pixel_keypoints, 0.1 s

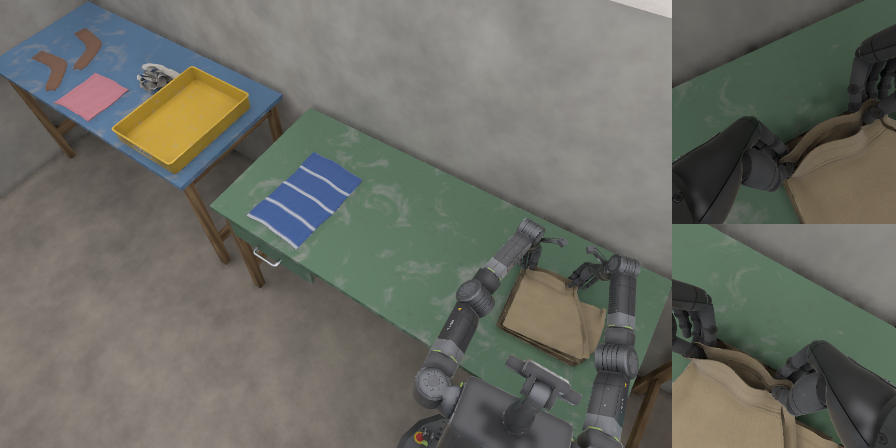R 843 213 1710, -49 67 56, 38 -41 83, 0, tips 17 38 124, 24 52 126, 4 51 125, -13 54 122, -29 55 110. L 717 167 1752, 1 91 41, -49 36 -79, 0, tips 15 -39 123, 20 -53 126, 4 -50 125, -13 -54 123, -29 -56 110. Base. Camera 2458, -6 -55 -83

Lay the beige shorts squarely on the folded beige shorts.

R760556498733593492733580509t497478501i499521500m500520500r500520499l501521499 L699523497692571491695560509t500523501i501479500m500476501r500483499l501479499 B500500500
